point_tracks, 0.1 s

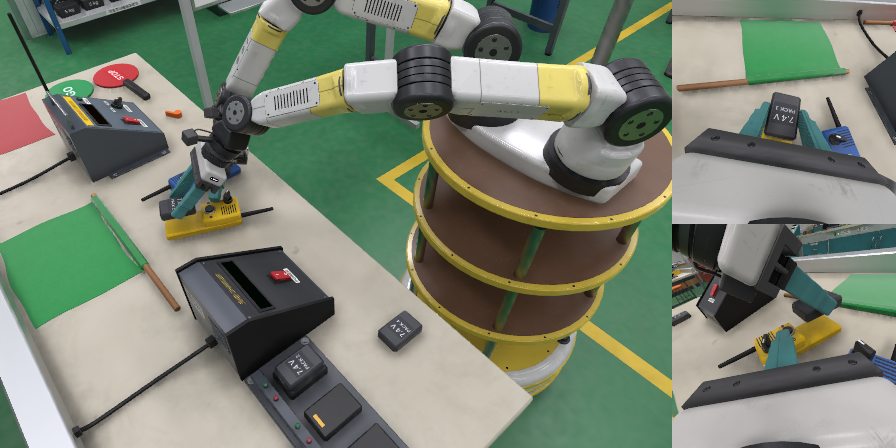R -276 -64 1138, -7 92 -38, -100 -5 6, 0. L -344 -44 1087, -65 65 39, -29 -70 66, 49. Camera 842, -1 -68 -73
0: (222.3, 149.3, 1.184)
1: (218.2, 195.1, 1.138)
2: (209.6, 194.6, 1.139)
10: (207.2, 164.4, 1.039)
11: (175.5, 192.2, 1.109)
12: (178.2, 213.5, 1.064)

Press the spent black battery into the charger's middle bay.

0: (222.9, 150.0, 1.186)
1: (219.0, 196.0, 1.141)
2: (210.4, 195.6, 1.142)
10: (207.4, 164.2, 1.040)
11: (175.8, 193.4, 1.107)
12: (178.1, 211.6, 1.068)
